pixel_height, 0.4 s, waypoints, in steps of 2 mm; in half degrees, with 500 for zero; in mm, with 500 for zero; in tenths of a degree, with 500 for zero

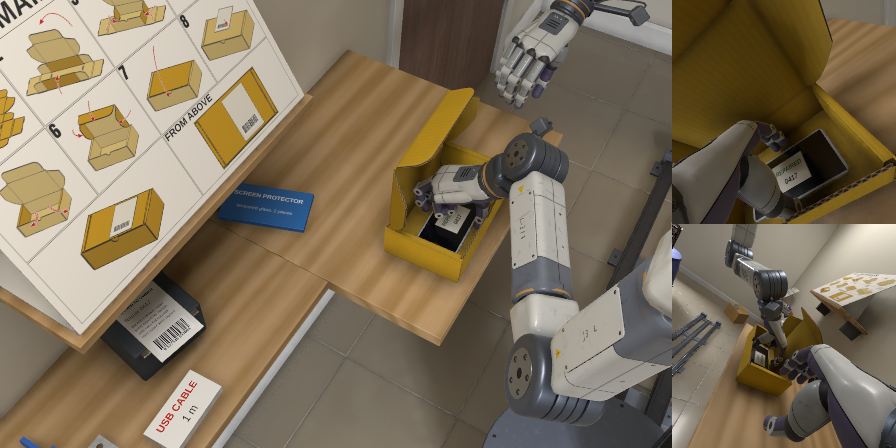R 320 856 934, -25 93 -28, -63 -37 -68, 60, tips 15 9 124, 21 84 126, 4 85 126, -12 85 121, -27 87 110. L 191 966 769, -1 100 2, 88 1 -48, 76, tips 15 0 125, 24 -91 125, 6 -91 125, -10 -42 56, -22 -42 51. Base. Camera 1809, 0 79 61, 100 0 0

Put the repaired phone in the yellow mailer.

R527094477500500500501t500500500i500500500m500500500r500501500l500499500 L457187453505501510506t500505499i500498500m500497499r500500500l500500500 B500500500
